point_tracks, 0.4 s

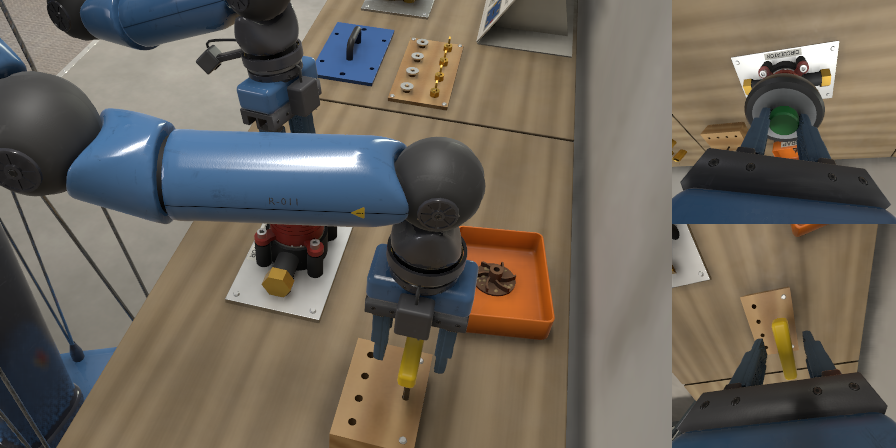R 77 128 701, -1 72 70, 97 19 -17, 52. L -53 -81 863, 13 78 62, 55 -57 61, 39. Base. Camera 711, 2 -72 -70
0: (422.6, 269.6, 0.618)
1: (376.4, 340.6, 0.707)
2: (445.2, 355.8, 0.695)
10: (275.3, 71.8, 0.789)
11: (306.4, 146.9, 0.881)
12: (278.8, 171.1, 0.845)
base: (0.000, 0.000, 0.000)

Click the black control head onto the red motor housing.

0: (394.6, 248.9, 0.601)
1: (350.1, 324.0, 0.691)
2: (420.2, 339.6, 0.679)
10: (276.7, 82.0, 0.798)
11: (297.2, 162.6, 0.879)
12: (287.8, 170.9, 0.867)
